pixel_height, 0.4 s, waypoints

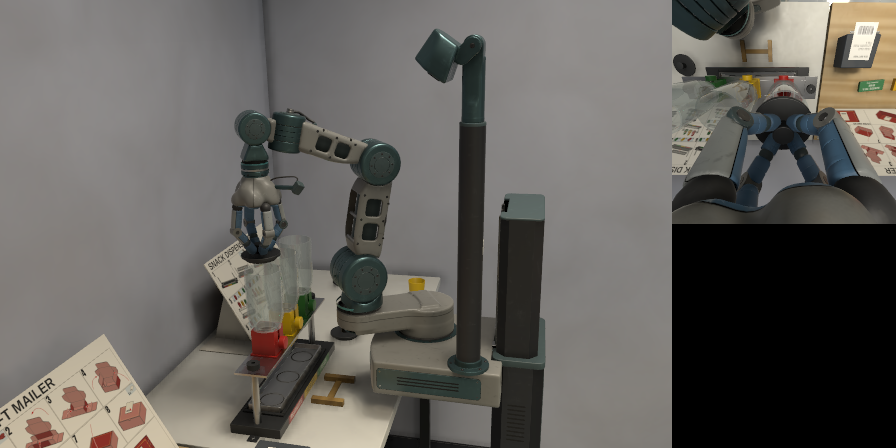R -186 440 1377, -1 100 -1, -87 -1 -49, 17, tips 0 -19 156, 18 0 156, 0 17 157, -18 0 156. Base. Camera 851, -1 28 96, 100 4 0

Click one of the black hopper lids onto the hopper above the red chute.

R261250400500500499485t500518490i473500483m500472482r527500483 B500500500
